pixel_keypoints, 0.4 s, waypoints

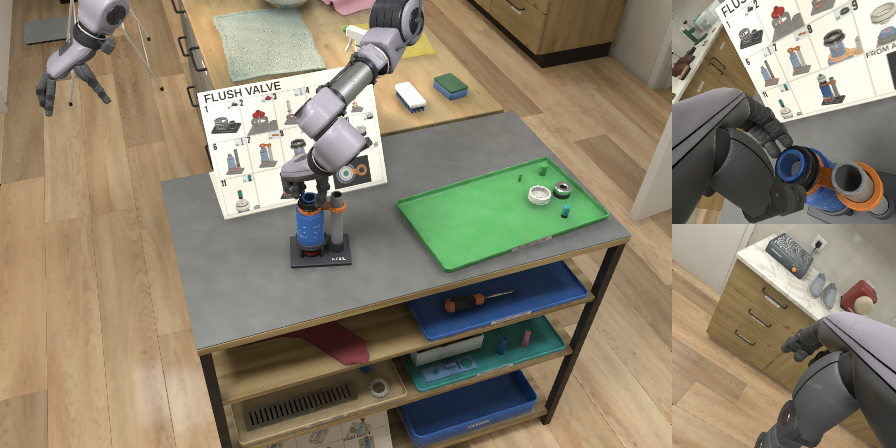R -545 -254 1379, 0 73 68, -95 22 -23, 96, tips 15 -12 123, 26 105 124, 5 106 125, -16 106 122, -40 102 103. L -56 -56 1371, 1 73 68, 73 46 -51, 40, tips 15 -21 124, 23 -78 126, 5 -75 125, -12 -42 56, -28 -39 51. Base. Camera 1916, 0 -73 -68

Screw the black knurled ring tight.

R226243501270313501214327501i500500500r500500500 L471386499490453513457458486t500504500i500498499m500498500r500501503l500501502 B500500500
